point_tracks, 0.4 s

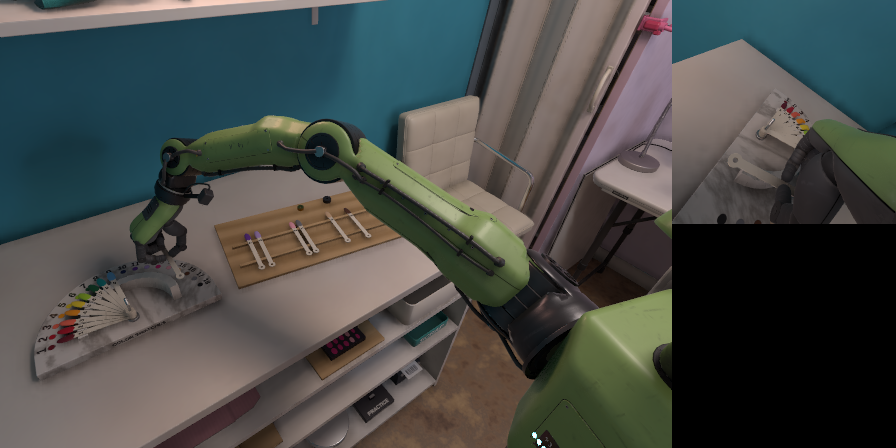R -340 70 783, 4 72 69, -84 40 -37, 0, tips 18 35 106, 19 55 108, 7 44 71, -10 41 63. Base. Camera 659, 4 -77 -64
0: (144.3, 214.3, 0.700)
1: (171.9, 255.6, 0.787)
2: (162.1, 259.9, 0.780)
3: (0.018, 0.035, 0.106)
4: (0.019, 0.055, 0.108)
5: (0.007, 0.044, 0.071)
6: (-0.010, 0.041, 0.063)
base: (0.000, 0.000, 0.000)

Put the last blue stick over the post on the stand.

0: (143.7, 214.7, 0.700)
1: (171.5, 256.0, 0.787)
2: (161.7, 260.3, 0.780)
3: (0.018, 0.036, 0.106)
4: (0.019, 0.054, 0.108)
base: (0.072, 0.000, -0.003)
